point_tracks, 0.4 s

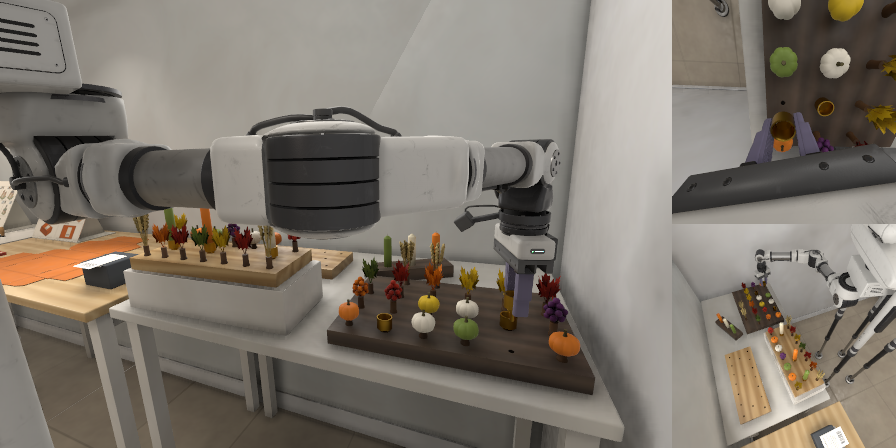R 290 128 542, 4 97 24, 14 -24 96, 28. Base. Camera 382, -5 -97 -23
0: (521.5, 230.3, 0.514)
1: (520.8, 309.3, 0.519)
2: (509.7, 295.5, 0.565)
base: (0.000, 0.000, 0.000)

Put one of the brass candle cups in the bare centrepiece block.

0: (478.5, 191.1, 0.567)
1: (477.7, 262.7, 0.574)
2: (471.5, 254.5, 0.615)
